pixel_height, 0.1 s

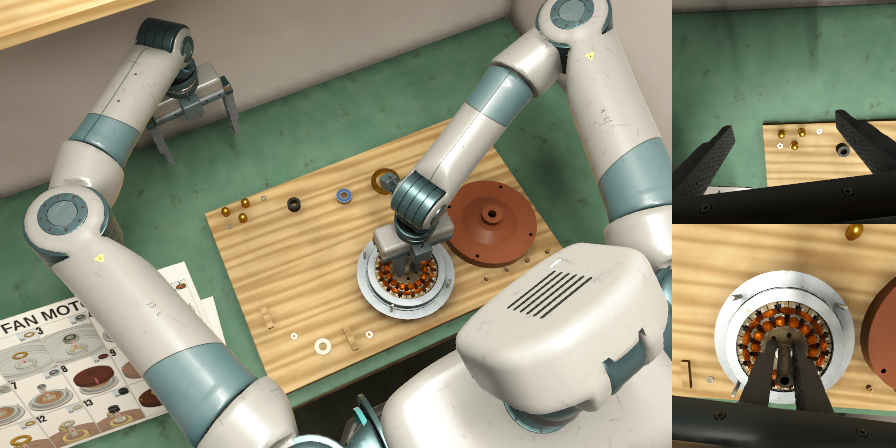R 107 1058 447, 0 100 0, 94 0 35, 21. L -284 950 668, 0 100 0, 87 0 50, 128. Base. Camera 1128, -2 89 45, 100 3 0

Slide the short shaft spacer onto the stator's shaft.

R405266070500500500510 L201140178 B500500500
